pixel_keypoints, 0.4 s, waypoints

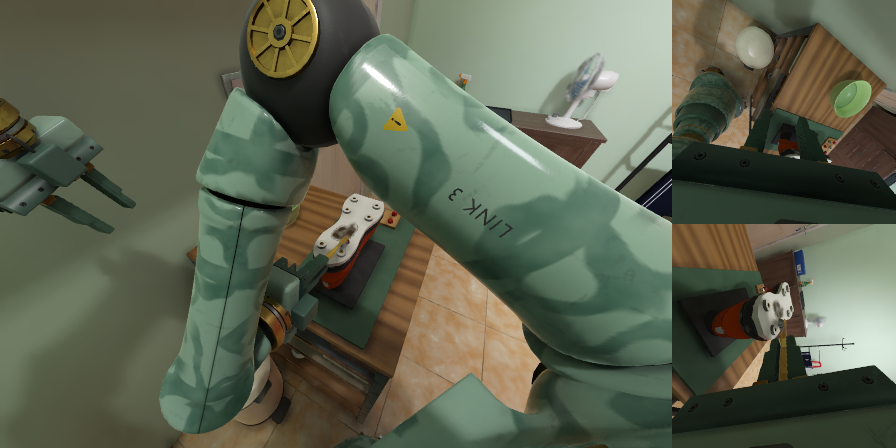R -28 73 397, 47 -39 79, 12 -86 -50, 9. L -332 -16 333, 11 55 83, 22 -83 52, 36. Base. Head -26 43. Camera 553, 0 -74 -68

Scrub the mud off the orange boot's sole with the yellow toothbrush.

R450613584490557559491544571 L170381500 B500500500
